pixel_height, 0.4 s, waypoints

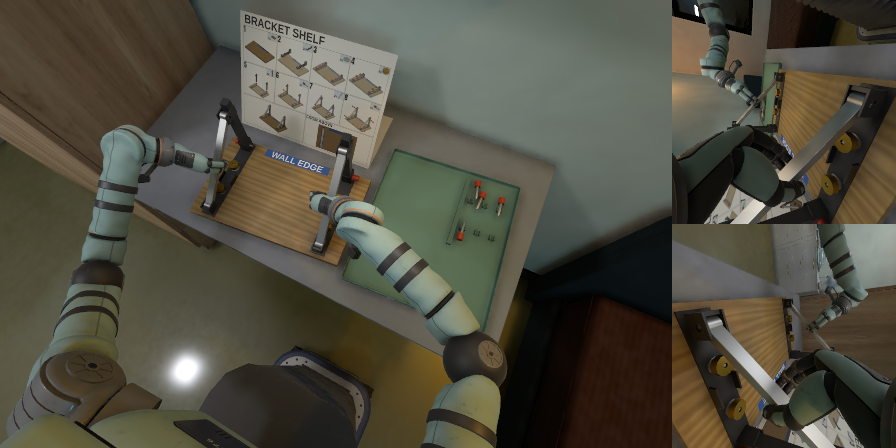R -52 722 355, 17 80 57, -95 -3 31, 24, tips 14 21 105, 18 57 106, 4 58 105. L -345 722 470, 24 80 55, -92 1 39, 24, tips 13 -21 105, 18 -57 106, 4 -58 106. Base. Camera 833, -5 92 38, 100 5 0

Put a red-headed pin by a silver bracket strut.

R329200114500500500506t499497500i500504500m500503500 L215162112500500500507t500504500i500496500m500497500 B500500500
